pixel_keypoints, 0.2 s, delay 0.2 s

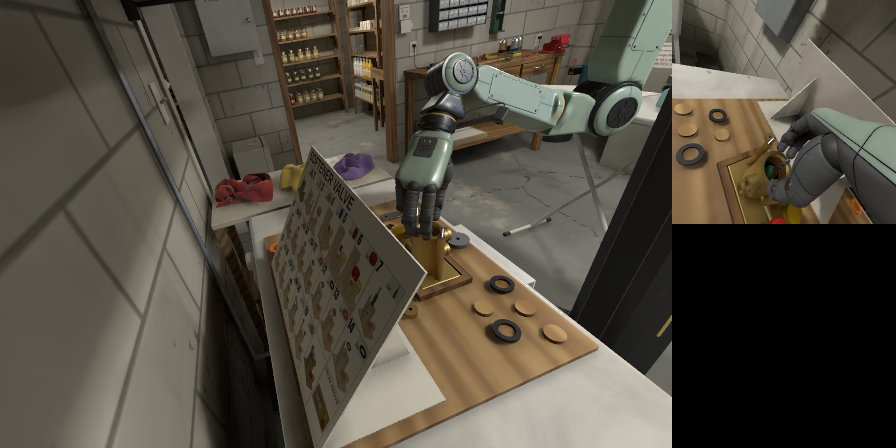R 177 -4 580, 13 83 54, -59 50 -63, 47, tips 20 23 149, 31 89 150, 8 88 150, -14 49 77. Base. Camera 476, -13 -83 -55

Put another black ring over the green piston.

R594398484597476483584499489t500500500i500500500r500500502 B500500500
